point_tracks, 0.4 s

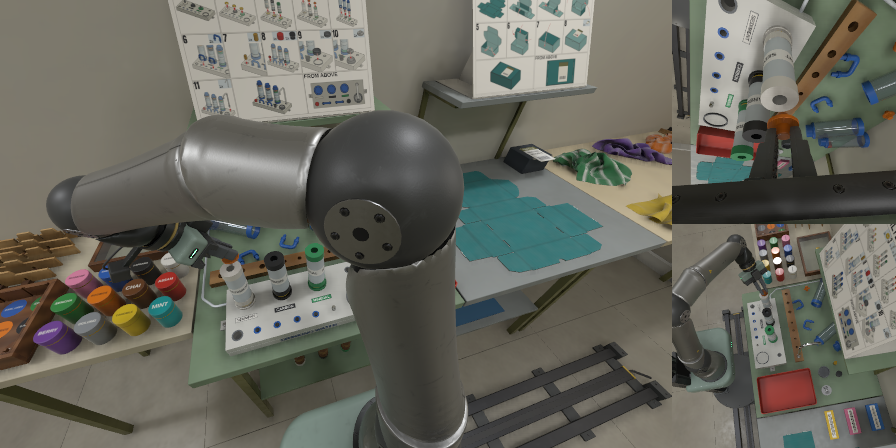R -216 54 509, 38 34 86, -72 -48 51, 12. Base. Camera 603, 0 -73 -69
0: (170.0, 231.5, 0.406)
1: (230.6, 254.5, 0.501)
2: (222.5, 245.9, 0.517)
base: (0.000, 0.000, 0.000)

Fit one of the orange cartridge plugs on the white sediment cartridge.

0: (165.8, 236.9, 0.403)
1: (226.7, 258.2, 0.500)
2: (220.0, 251.0, 0.513)
